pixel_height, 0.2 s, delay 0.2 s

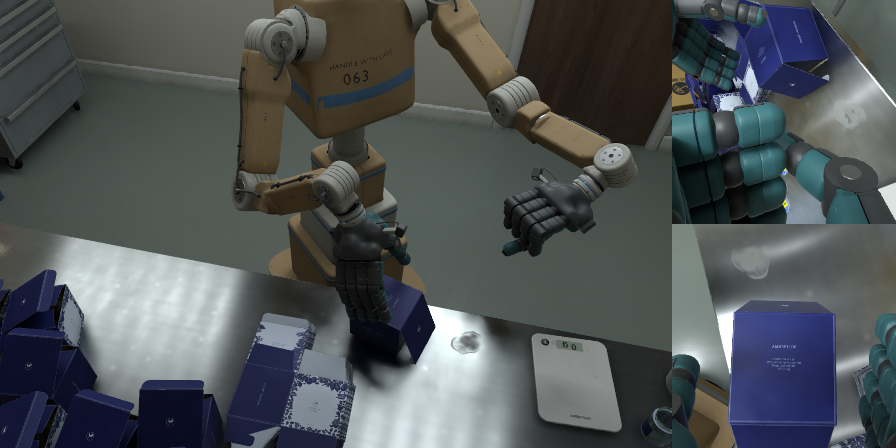R 107 951 745, 41 88 -25, -50 -2 -87, 154, tips 0 -91 181, 43 88 184, 14 88 184, -14 88 184, -43 88 184. L 385 881 792, -75 57 -33, 51 82 27, 0, tips 0 0 181, 43 -9 145, 14 -9 145, -14 -9 145, -43 -9 145. Camera 1125, 0 72 70, 100 0 0

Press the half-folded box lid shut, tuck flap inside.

R387300112502505511488t500506500i500494500m500494500r500494500l500494500 L513245243500500500500t500500500i500501500m500500500r500500500l500500500
